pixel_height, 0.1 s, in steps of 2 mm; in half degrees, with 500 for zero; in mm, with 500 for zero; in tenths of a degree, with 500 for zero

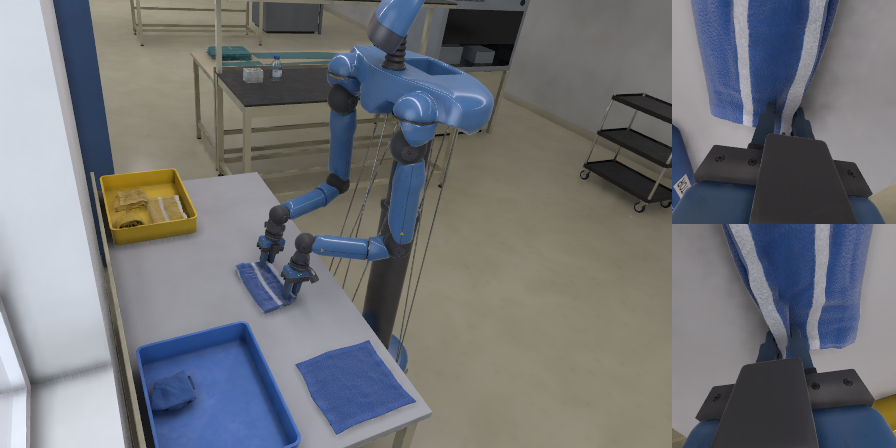R -148 1205 1546, -18 98 -11, -83 -21 -51, 21. L -40 1205 1378, -18 98 -11, 83 21 51, 26. Base. Camera 2045, 6 54 84, 99 -11 0

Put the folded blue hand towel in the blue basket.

R264264420497500506490 L288294420497500506490 B500500500
